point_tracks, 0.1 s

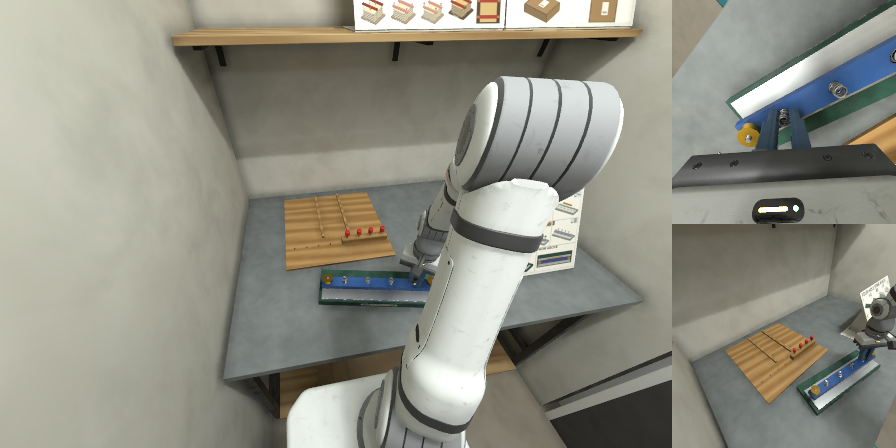R 237 169 727, 0 74 68, -89 -30 33, 13. Base. Camera 692, 0 -74 -67
0: (423.9, 253.1, 0.646)
1: (419.6, 281.3, 0.722)
2: (408.5, 277.1, 0.733)
base: (0.000, 0.000, 0.000)

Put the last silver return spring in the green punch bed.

0: (423.7, 253.6, 0.648)
1: (421.1, 282.4, 0.722)
2: (406.7, 276.9, 0.736)
